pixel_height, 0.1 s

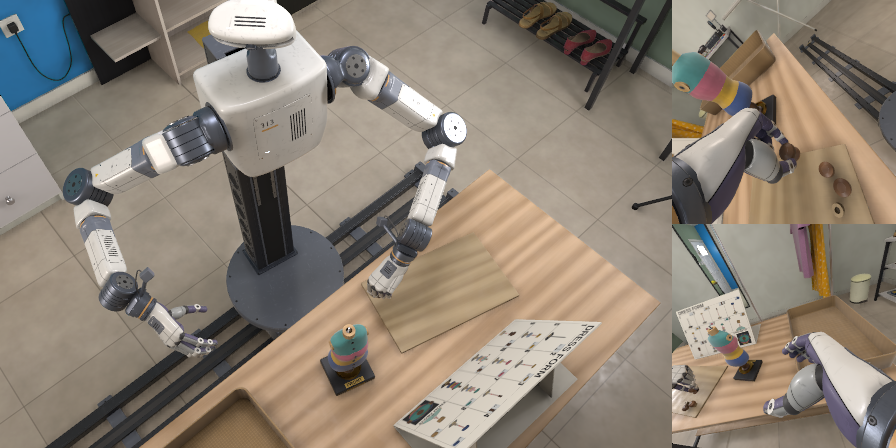R -315 1405 607, 76 59 27, 33 0 -94, 82, tips 15 0 125, 21 95 126, 4 98 125, -12 97 122, -28 99 105. L 120 1581 793, 1 100 0, 72 0 69, 12, tips 15 -27 124, 15 -64 126, 6 -43 66, -10 -41 58, -21 -40 53. Base. Camera 1673, 0 84 54, 100 0 0

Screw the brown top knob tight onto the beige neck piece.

R222323254502498494486t500507500i500497500m500496500r500499500l500498501 L377285143500488501488t502477493i504522492m500500498r500499499l500500499 B500500500
